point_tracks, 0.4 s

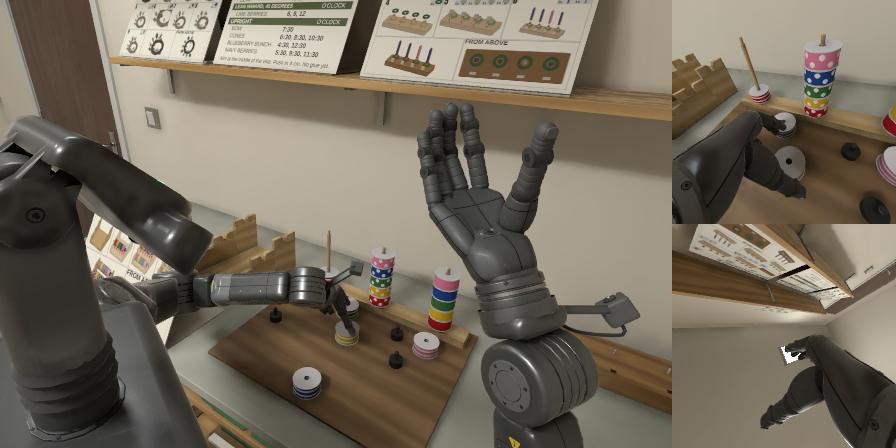R 145 -89 359, -8 -91 -42, -27 -38 88, 96, tips 15 -12 123, 21 106 124, 4 106 125, -13 107 122, -28 104 102. L 27 223 961, 44 77 46, 16 43 -89, 91, tips 15 6 125, 24 -99 126, 7 -99 126, -10 -40 66, -21 -39 59. Base. Camera 692, 2 -90 -43
0: (485.2, 242.0, 0.409)
1: (542.9, 136.4, 0.308)
2: (460.2, 115.2, 0.410)
3: (0.015, -0.012, 0.123)
4: (0.021, 0.106, 0.124)
5: (0.004, 0.106, 0.125)
6: (-0.013, 0.107, 0.122)
7: (-0.028, 0.104, 0.102)
10: (323.7, 279.9, 0.906)
11: (350.6, 330.4, 0.912)
12: (342.3, 301.1, 1.010)
13: (0.015, 0.006, 0.125)
14: (0.024, -0.099, 0.126)
15: (0.007, -0.099, 0.126)
16: (-0.010, -0.040, 0.066)
17: (-0.021, -0.039, 0.059)
base: (0.000, 0.000, 0.000)

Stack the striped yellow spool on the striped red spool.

0: (485.1, 242.0, 0.409)
1: (542.7, 136.4, 0.308)
2: (460.2, 115.3, 0.410)
10: (323.4, 294.1, 0.922)
11: (348.6, 338.9, 0.942)
12: (342.9, 317.7, 1.011)
13: (0.015, -0.012, 0.125)
14: (0.024, -0.082, 0.126)
15: (0.007, -0.080, 0.126)
17: (-0.021, -0.039, 0.060)
